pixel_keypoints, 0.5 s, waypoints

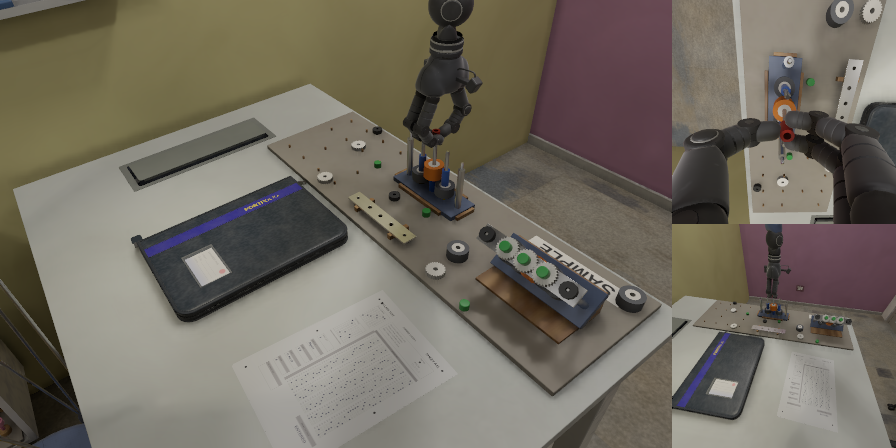R 207 -175 1035, 4 77 63, -83 37 -41, 3, tips 0 -15 158, 15 10 160, -15 11 160. Base. Camera 705, -7 -76 -65

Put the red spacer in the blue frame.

R605296506602375505596379507t500502499i500500499m500498499 B500500501
